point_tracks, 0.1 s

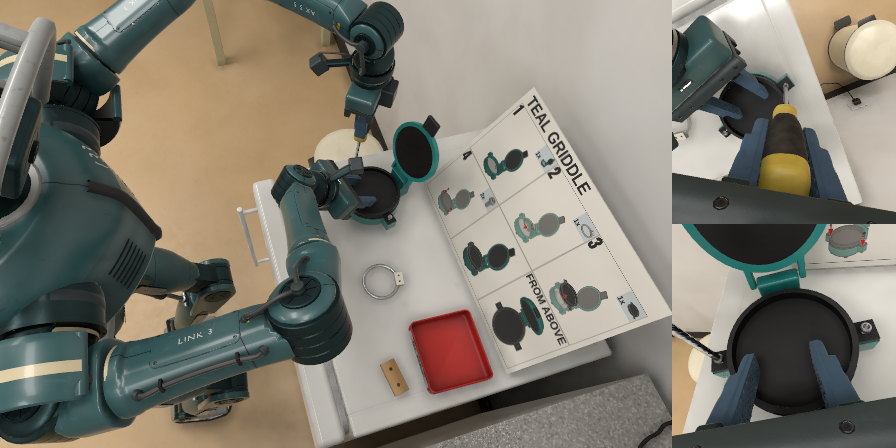R 52 -67 961, 59 -3 81, 52 78 -35, 46. L 51 -182 863, -4 45 89, 35 -83 43, 29. Base. Camera 1743, 4 -43 -90
0: (324.8, 188.0, 0.865)
1: (352.3, 177.7, 0.973)
2: (369.8, 202.2, 0.950)
10: (369.7, 74.9, 0.756)
11: (367.3, 112.9, 0.874)
12: (358.6, 132.8, 0.853)
base: (0.000, 0.000, 0.000)

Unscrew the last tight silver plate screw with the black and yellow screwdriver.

0: (325.4, 190.3, 0.873)
1: (351.7, 180.7, 0.982)
2: (368.9, 205.1, 0.959)
10: (371.2, 74.1, 0.762)
11: (362.8, 117.1, 0.874)
12: (365.1, 125.9, 0.865)
